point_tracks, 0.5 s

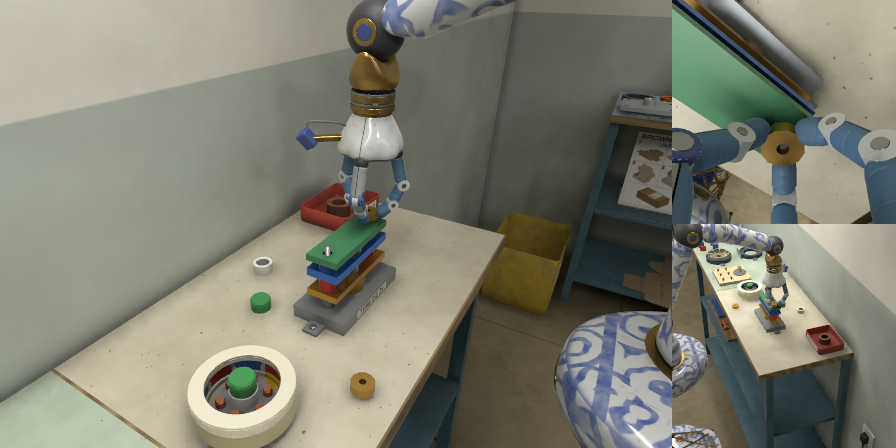R 47 -20 692, -1 88 48, 36 -44 82, 22, tips 0 -19 145, 16 8 144, -17 10 144. Base. Camera 431, 0 -88 -47
0: (370.1, 131.7, 0.634)
1: (361.7, 215.3, 0.674)
2: (370.3, 203.7, 0.709)
3: (0.000, -0.019, 0.145)
4: (0.016, 0.008, 0.144)
5: (-0.017, 0.010, 0.144)
base: (0.000, 0.000, 0.000)

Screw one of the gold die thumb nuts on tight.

0: (371.8, 131.2, 0.634)
1: (355.8, 209.4, 0.690)
2: (381.2, 208.3, 0.694)
3: (0.000, 0.009, 0.127)
4: (-0.017, -0.009, 0.118)
5: (0.014, -0.011, 0.118)
